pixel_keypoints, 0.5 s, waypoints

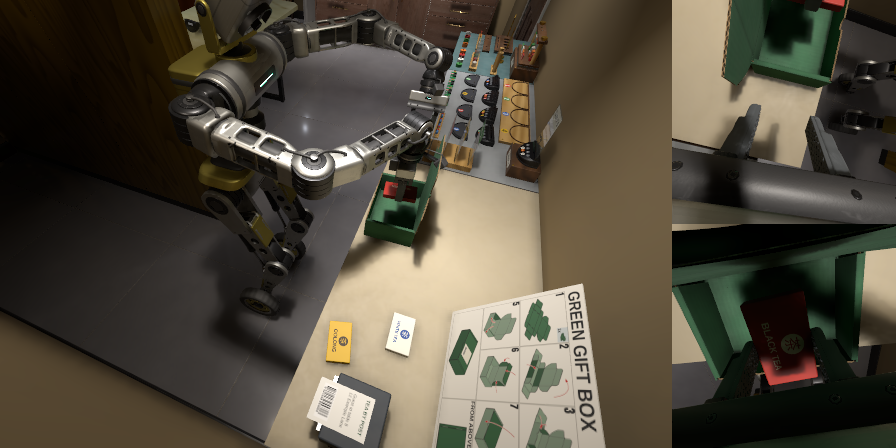R 188 -100 888, -2 63 78, -25 75 -61, 56. L 261 -284 961, -16 89 44, -95 -25 17, 49. Base. Camera 1574, 2 -63 -78

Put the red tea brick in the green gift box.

R573405529566441522562463530 L592304500570361500592368500 B500500500
